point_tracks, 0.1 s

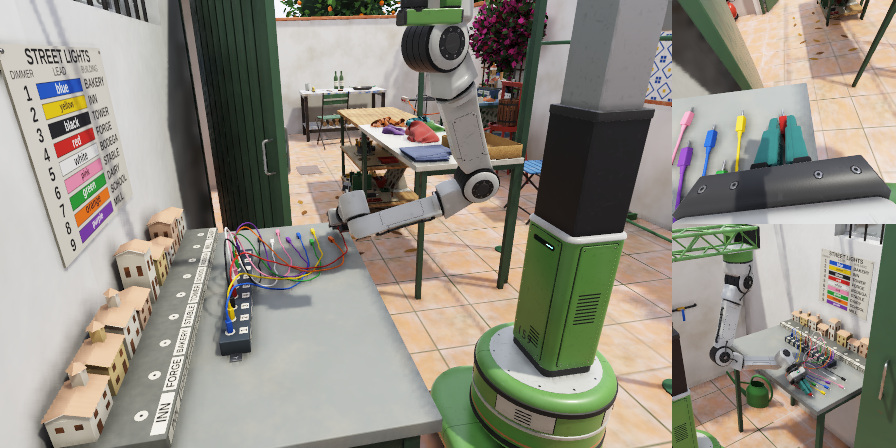R 4 1 1379, -21 24 95, 96 -12 24, 11. Base. Camera 562, -3 -92 -38
0: (344.5, 213.8, 1.265)
1: (331.6, 223.9, 1.375)
2: (340.6, 222.8, 1.383)
base: (0.000, 0.000, 0.000)

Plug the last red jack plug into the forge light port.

0: (344.7, 204.5, 1.223)
1: (332.0, 216.4, 1.333)
2: (338.0, 216.1, 1.338)
